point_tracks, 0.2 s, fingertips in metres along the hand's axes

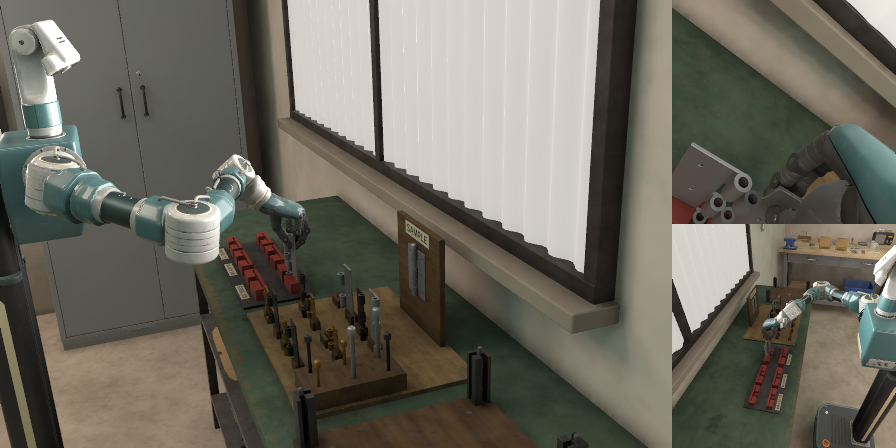R -102 45 1687, 14 92 36, 95 -22 21, 0, tips 15 39 124, 24 52 125, 6 53 125, -10 43 56, -22 42 51. Base. Camera 1490, -6 -94 -33
0: (283.0, 194.3, 1.644)
1: (287.3, 243.2, 1.685)
2: (295.5, 241.2, 1.689)
3 thumb: (0.015, 0.039, 0.124)
4 index: (0.024, 0.052, 0.125)
5 middle: (0.006, 0.053, 0.125)
6 ring: (-0.010, 0.043, 0.056)
7 little: (-0.022, 0.042, 0.051)
base: (0.000, 0.000, 0.000)

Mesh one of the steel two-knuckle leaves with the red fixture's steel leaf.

0: (283.1, 196.7, 1.645)
1: (287.4, 245.6, 1.686)
2: (295.6, 243.6, 1.690)
3 thumb: (0.016, 0.051, 0.119)
4 index: (0.022, 0.046, 0.122)
5 middle: (0.005, 0.048, 0.122)
6 ring: (-0.011, 0.043, 0.055)
